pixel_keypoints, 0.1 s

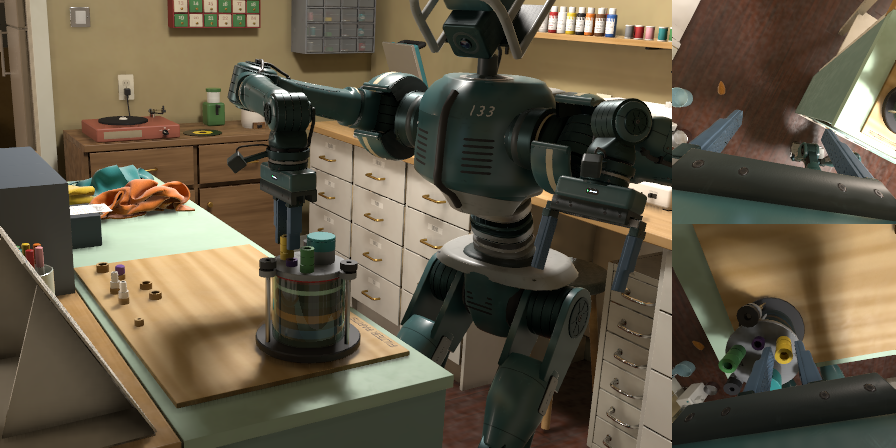R -80 25 1352, -2 96 28, -52 -25 82, 30. L 327 64 1110, -27 96 2, -69 -21 69, 110. Base. Camera 575, 2 -96 -27

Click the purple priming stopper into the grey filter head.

R451412499458525499444513499 L764442500
